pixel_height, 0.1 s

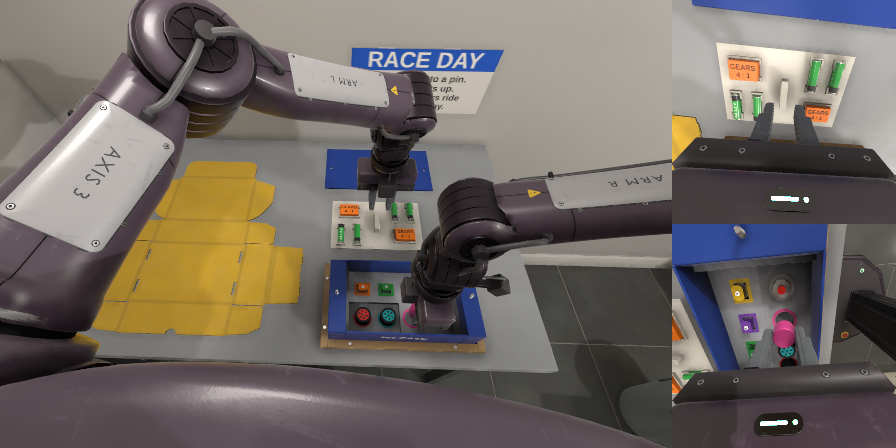R 152 570 178, 0 100 0, -3 0 -100, 27. L 98 553 410, 0 100 0, 100 0 -3, 26. Base. Head 7 57. Camera 639, 0 84 54, 100 0 0

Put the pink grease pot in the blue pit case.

R416309065500500500473 L379204084 B500500500
